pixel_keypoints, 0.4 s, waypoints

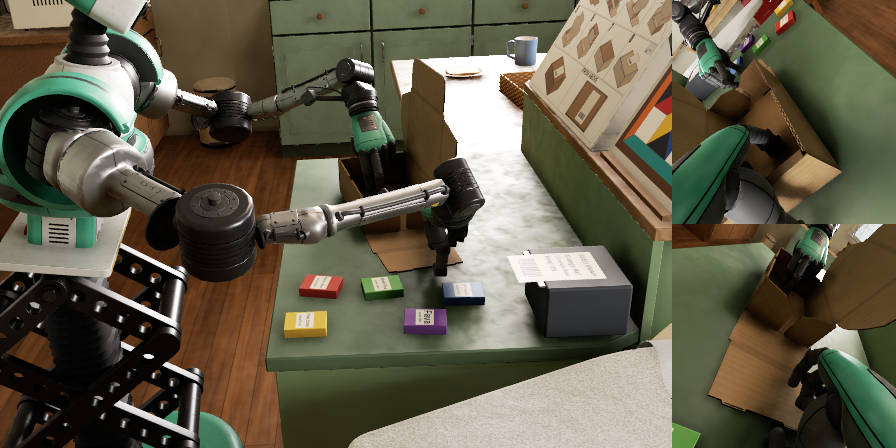R 159 60 1205, 5 84 54, -1 -54 84, 30, tips 16 16 107, 16 78 108, 6 44 75, -10 40 66, -22 39 60. L 68 -80 1485, 15 88 45, -16 -42 89, 91, tips 15 6 125, 24 -100 126, 6 -100 125, -10 -41 66, -21 -39 59. Base. Camera 567, -5 -91 -42

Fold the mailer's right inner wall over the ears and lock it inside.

R600469504600576506596552503t500500500i500500500m500500500r500500499l501500500 L527366502528431505539469504t500500500i500501500m500490501r500500500l500500500 B500500500
